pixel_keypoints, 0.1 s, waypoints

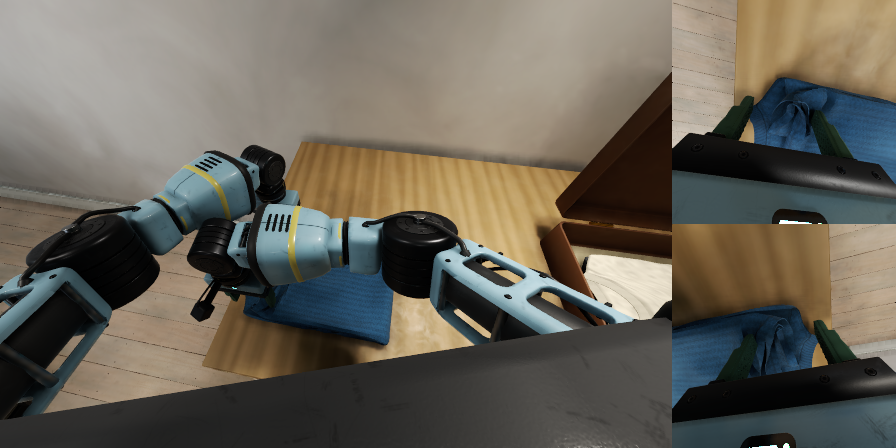R -185 166 577, 3 63 78, -98 -12 13, 76. L -145 6 702, 4 62 79, 98 11 -14, 76. Base. Head -8 52. Camera 1355, 0 -61 -79

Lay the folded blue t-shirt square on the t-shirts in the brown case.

R398571500436613500399604500 L436456500462505501431499499 B500500500 E498500
